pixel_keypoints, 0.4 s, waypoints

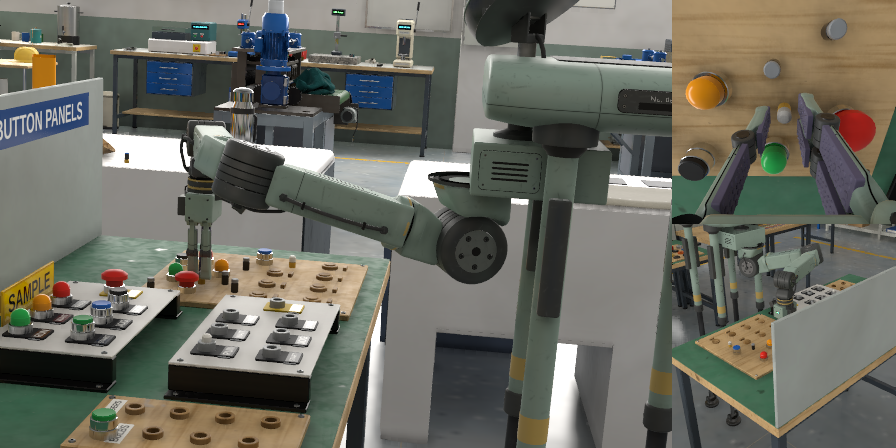R -256 82 1991, -6 98 20, -12 20 -97, 26. Base. Camera 532, 6 -98 -20

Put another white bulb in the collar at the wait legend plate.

R368470500367561494365565506 B500500500
